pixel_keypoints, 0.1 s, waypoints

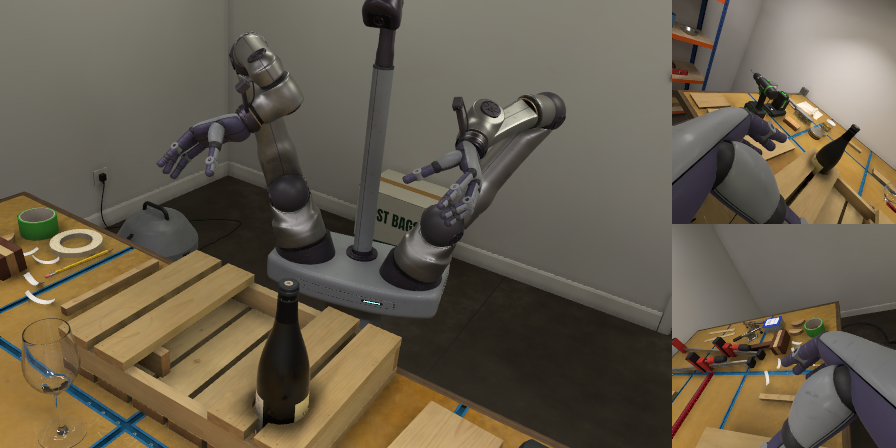R -302 -115 1271, -39 83 -40, -84 -14 53, 106, tips 16 -12 136, 28 115 137, 6 116 138, -18 116 134. L 173 -59 1193, -84 52 -14, -43 -50 75, 106, tips 17 12 136, 28 -115 137, 5 -116 138, -18 -116 134. Camera 800, 8 -88 -46

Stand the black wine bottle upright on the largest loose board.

L638408491i500502501r500501500
